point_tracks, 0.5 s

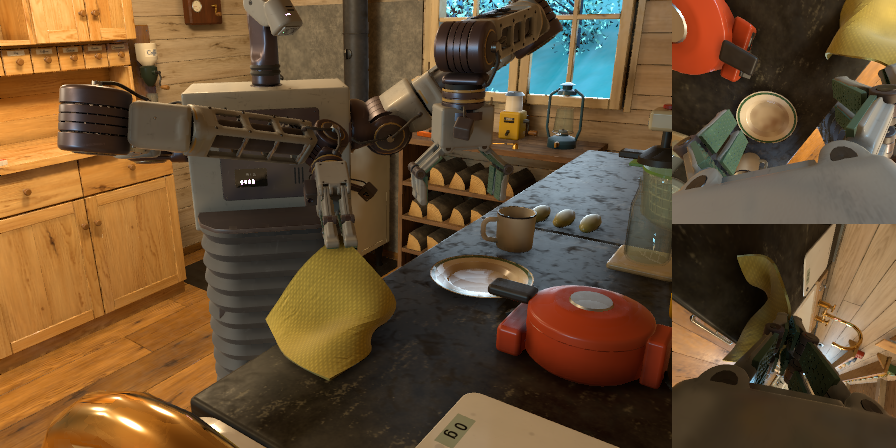R 8 28 941, 13 76 -63, 5 -64 -77, 3. L 195 -41 919, 2 94 34, -99 6 -10, 112. Camera 1383, -3 -94 -34
0: (330.7, 186.9, 1.016)
1: (339.4, 244.6, 0.949)
2: (340.2, 235.9, 0.932)
10: (461.1, 121.9, 0.878)
11: (416.7, 199.7, 0.912)
12: (497.3, 194.9, 0.926)

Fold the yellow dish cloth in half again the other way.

0: (328.3, 133.1, 0.936)
1: (335.7, 203.6, 0.904)
2: (336.4, 198.6, 0.885)
10: (461.0, 121.9, 0.878)
11: (416.7, 199.8, 0.912)
12: (497.3, 194.9, 0.926)
